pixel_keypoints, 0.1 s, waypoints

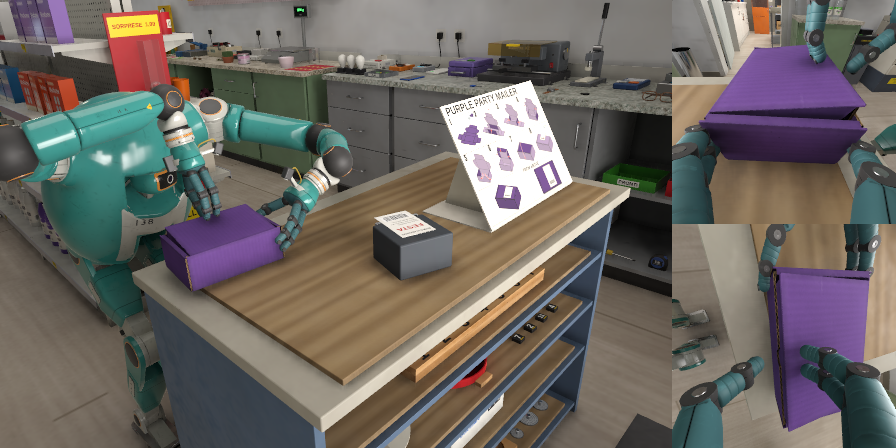R -277 -28 1091, 28 93 26, 57 6 -82, 39, tips 0 -31 145, 12 25 146, -12 26 147. L -155 15 1119, -68 68 -28, -60 -30 74, 126, tips 0 74 145, 12 -76 145, -12 -75 146. Base. Camera 513, -5 -91 -41

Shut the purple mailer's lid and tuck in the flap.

R351400501365479504376481500t500501501i500502500m500507500 L466455500414495498445524503t500467506i500524507m500532507 B500500500
